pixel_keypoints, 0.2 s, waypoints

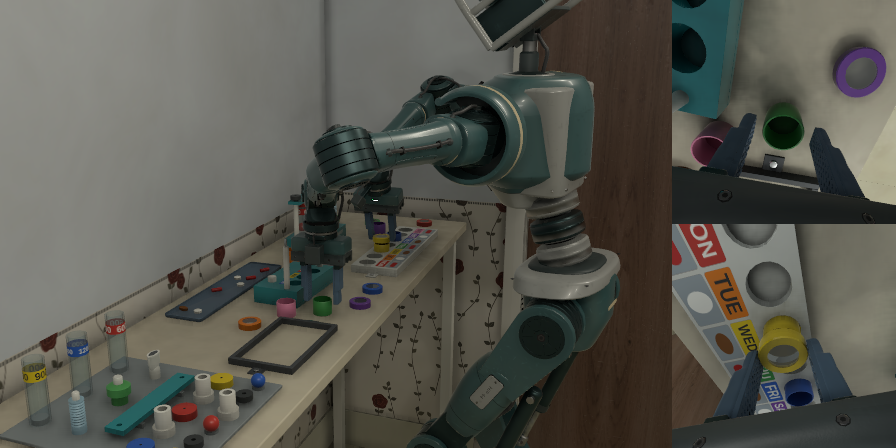R 112 25 1843, 11 87 48, -93 -8 37, 43. L -27 141 1496, 2 97 25, 92 8 -37, 52. Base. Camera 557, -1 -97 -26

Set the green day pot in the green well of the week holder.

R540457502555524503535520501 L484524501498613504473608499 B500500500
